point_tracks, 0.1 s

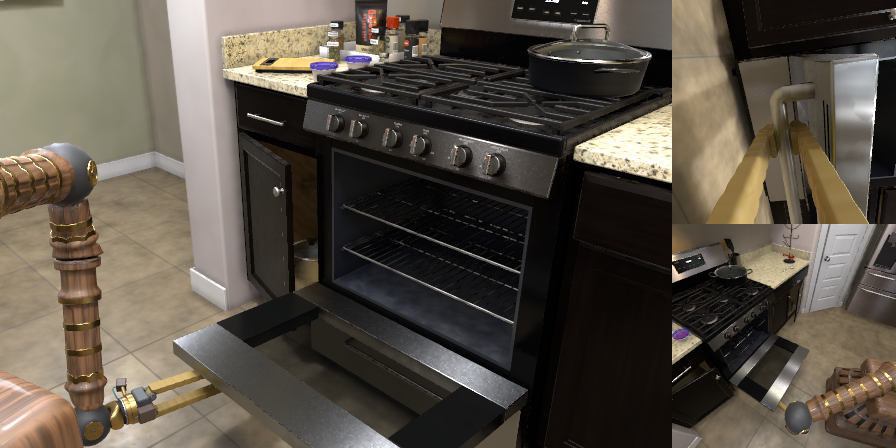R -283 378 1551, 82 -19 54, 3 -93 -38, 17. Camera 1196, 0 -91 -41
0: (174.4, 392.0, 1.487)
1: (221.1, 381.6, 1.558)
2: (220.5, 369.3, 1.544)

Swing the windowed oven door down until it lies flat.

0: (174.4, 392.1, 1.487)
1: (221.3, 384.9, 1.562)
2: (220.4, 366.2, 1.541)
